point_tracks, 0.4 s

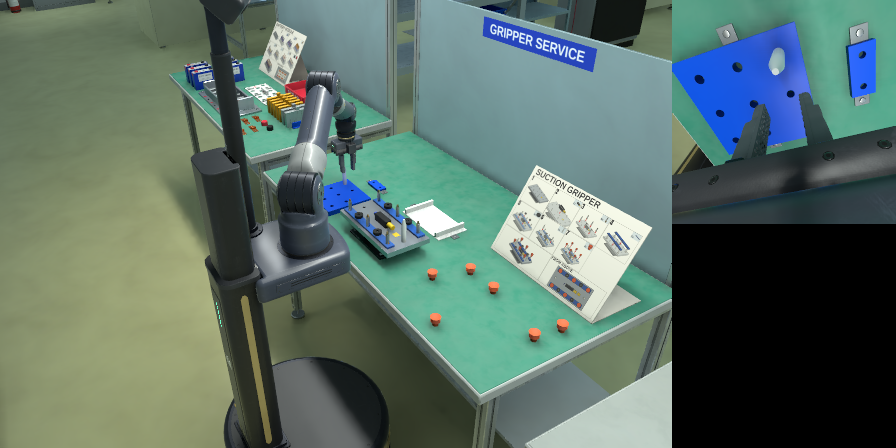R 44 -212 2241, 5 84 53, 88 -29 37, 34. Base. Camera 1140, -5 -84 -54
0: (345.4, 137.7, 2.177)
1: (340.5, 168.8, 2.231)
2: (352.9, 165.2, 2.251)
base: (0.000, 0.000, 0.000)

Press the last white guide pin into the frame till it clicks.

0: (342.1, 144.2, 2.230)
1: (337.4, 174.2, 2.284)
2: (349.6, 170.6, 2.304)
